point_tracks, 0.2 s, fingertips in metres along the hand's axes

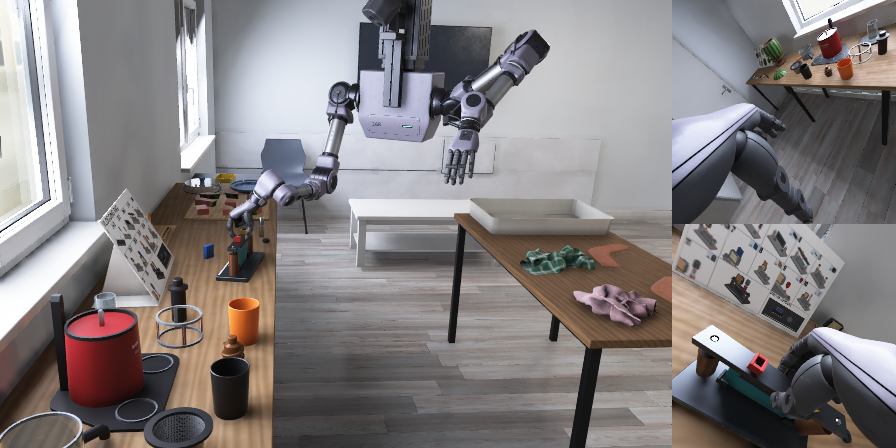R -332 46 2050, -3 96 27, -100 -5 9, 24, tips 14 27 124, 22 65 125, 5 66 125, -12 43 56, -28 40 51. L 349 -139 1720, -3 96 28, 41 -24 88, 96, tips 15 12 123, 26 -105 124, 5 -106 125, -16 -106 122, -40 -102 103. Base. Camera 743, 3 -96 -28
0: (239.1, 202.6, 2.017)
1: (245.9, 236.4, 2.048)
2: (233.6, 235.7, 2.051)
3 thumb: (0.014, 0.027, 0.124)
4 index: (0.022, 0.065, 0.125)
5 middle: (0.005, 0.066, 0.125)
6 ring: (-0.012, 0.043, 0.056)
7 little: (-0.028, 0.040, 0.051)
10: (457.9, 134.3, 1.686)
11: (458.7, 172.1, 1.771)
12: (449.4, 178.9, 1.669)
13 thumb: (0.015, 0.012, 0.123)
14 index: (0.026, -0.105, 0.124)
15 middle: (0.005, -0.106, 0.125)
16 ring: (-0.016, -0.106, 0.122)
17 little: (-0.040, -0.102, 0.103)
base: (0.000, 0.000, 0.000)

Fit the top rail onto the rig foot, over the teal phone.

0: (239.5, 205.8, 2.021)
1: (244.2, 239.4, 2.052)
2: (236.0, 238.9, 2.054)
3 thumb: (0.019, 0.060, 0.111)
4 index: (0.021, 0.048, 0.119)
5 middle: (0.005, 0.050, 0.118)
10: (457.8, 134.3, 1.686)
11: (458.6, 172.1, 1.771)
12: (449.4, 178.9, 1.669)
